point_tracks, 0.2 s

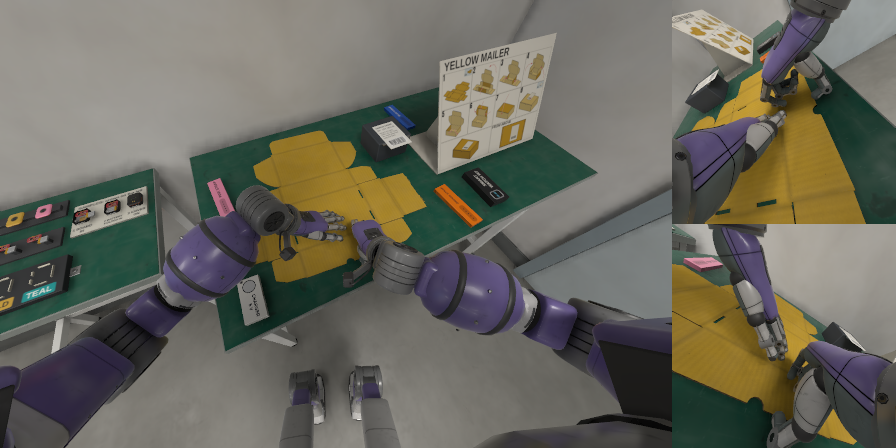R 60 62 586, -3 42 91, -21 -89 41, 31, tips 16 14 108, 16 77 107, 6 43 74, -10 40 67. L -65 57 589, -14 59 80, -79 42 -45, 32, tips 56 -104 74, 26 -144 96, -1 -158 95, -17 -148 93. Base. Head -4 59. Camera 1316, 0 -52 -86
0: (364.9, 228.5, 0.477)
1: (360.6, 256.2, 0.575)
2: (355.7, 237.8, 0.596)
3: (0.016, 0.014, 0.108)
4: (0.016, 0.077, 0.107)
5: (0.006, 0.043, 0.074)
6: (-0.010, 0.040, 0.067)
10: (313.3, 217.0, 0.494)
11: (301.8, 249.5, 0.578)
12: (318.5, 240.3, 0.601)
13: (0.056, -0.104, 0.074)
14: (0.026, -0.144, 0.096)
15: (-0.001, -0.158, 0.095)
16: (-0.017, -0.148, 0.093)
base: (0.000, 0.000, 0.000)
head: (-0.069, 1.028)

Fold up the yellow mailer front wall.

0: (364.3, 224.3, 0.473)
1: (358.8, 248.6, 0.576)
2: (355.7, 235.9, 0.590)
3: (0.018, 0.022, 0.104)
10: (315.9, 219.3, 0.506)
11: (303.9, 251.2, 0.586)
12: (315.8, 245.3, 0.605)
14: (0.028, -0.143, 0.097)
15: (0.005, -0.145, 0.110)
16: (-0.017, -0.146, 0.096)
